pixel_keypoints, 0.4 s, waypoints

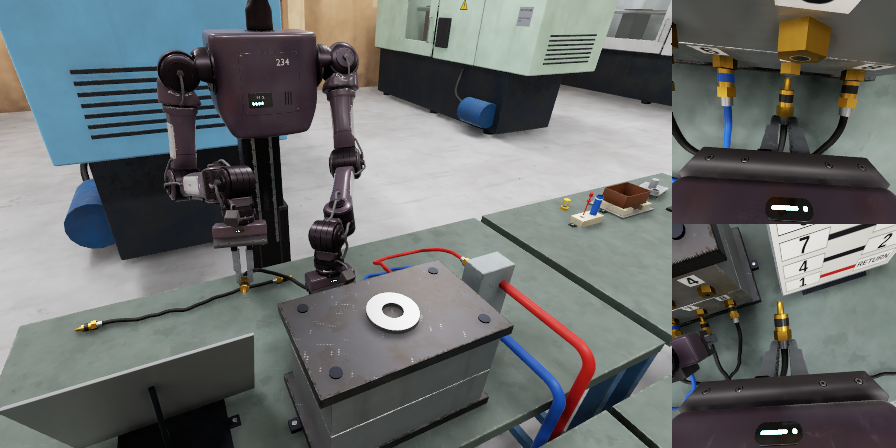R -202 116 826, 5 98 17, -98 8 -19, 13. L -7 221 911, 6 93 35, -91 20 -36, 13. Base. Camera 1586, 1 -86 -51

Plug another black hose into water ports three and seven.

R404497500413575498404577501 L495573483495641486502638481 B500499500
